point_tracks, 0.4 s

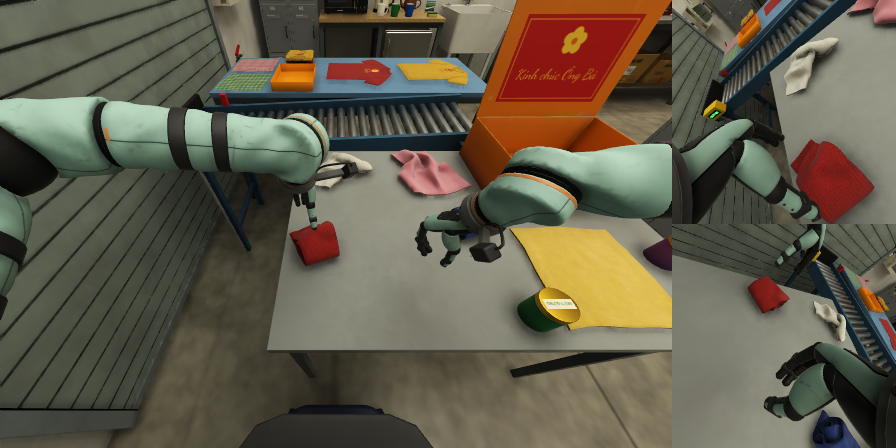R 185 59 422, 14 78 61, -55 -45 70, 26, tips 12 20 104, 17 59 105, 3 59 105. L -62 -25 489, 8 77 63, 36 57 -74, 81, tips 13 10 103, 18 -88 105, 3 -89 105. Base. Head 0 36. Camera 474, 0 -64 -77
0: (443.4, 200.6, 0.350)
1: (444.7, 261.5, 0.406)
2: (423.7, 248.2, 0.438)
3: (0.012, 0.020, 0.104)
4: (0.017, 0.059, 0.105)
5: (0.003, 0.059, 0.105)
10: (295.8, 159.0, 0.413)
11: (313.2, 224.8, 0.452)
12: (300.6, 200.1, 0.526)
13: (0.013, 0.010, 0.103)
14: (0.018, -0.088, 0.105)
15: (0.003, -0.089, 0.105)
base: (0.000, 0.000, 0.000)
head: (0.001, 0.621)

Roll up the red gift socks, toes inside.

0: (443.6, 200.7, 0.350)
1: (444.9, 261.5, 0.406)
2: (423.7, 248.2, 0.439)
3: (0.012, 0.020, 0.105)
5: (0.004, 0.059, 0.105)
10: (302.1, 172.3, 0.404)
11: (317.6, 236.2, 0.454)
12: (303.8, 206.6, 0.522)
14: (0.018, -0.090, 0.105)
15: (0.003, -0.090, 0.105)
